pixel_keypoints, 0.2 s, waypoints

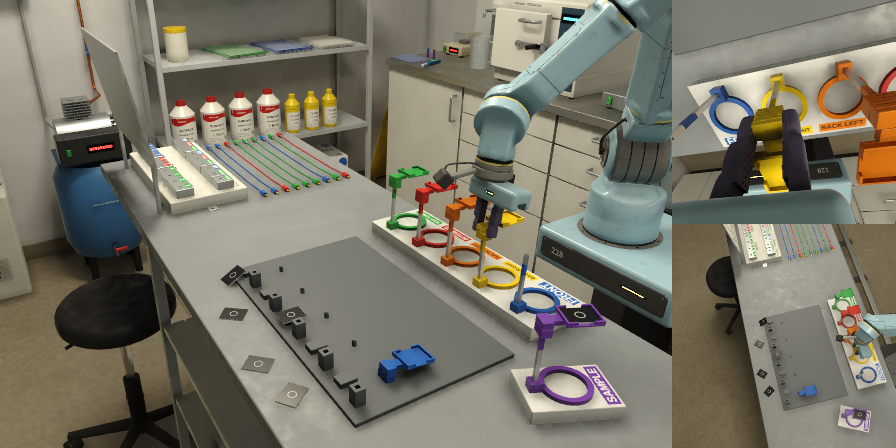R 254 1 1042, -11 92 37, -51 -37 78, 23. Base. Camera 612, -1 -90 -44

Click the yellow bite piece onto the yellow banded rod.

R657401500646502509638496492
